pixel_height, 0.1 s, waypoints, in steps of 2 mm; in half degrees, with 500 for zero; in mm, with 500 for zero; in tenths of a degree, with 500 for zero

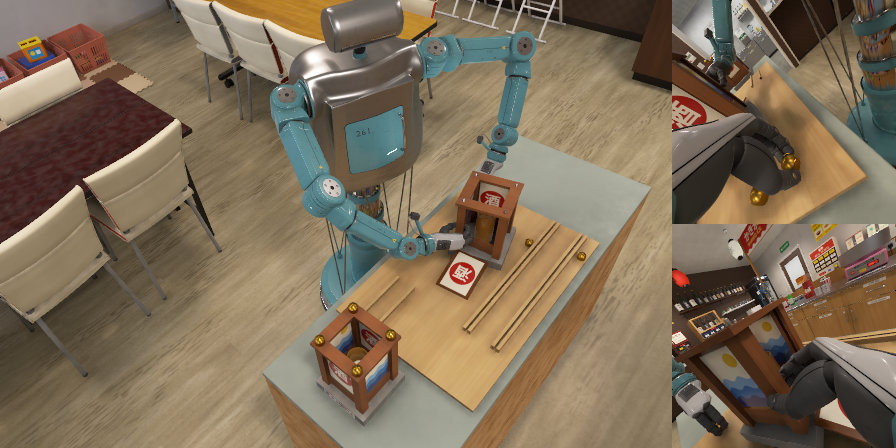R 269 1169 1056, 45 34 83, 88 1 -48, 18, tips 16 29 124, 21 62 125, 4 63 126. L 384 1274 1300, 0 100 0, 62 0 79, 20, tips 16 -30 124, 24 -66 126, 7 -65 125. Base. Camera 2101, -7 73 68, 100 10 0

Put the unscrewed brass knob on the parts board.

R459226466500500500485t503520494i500487495m500493497 L478193413500500500503t500501500i500499500m500499500 B500500500
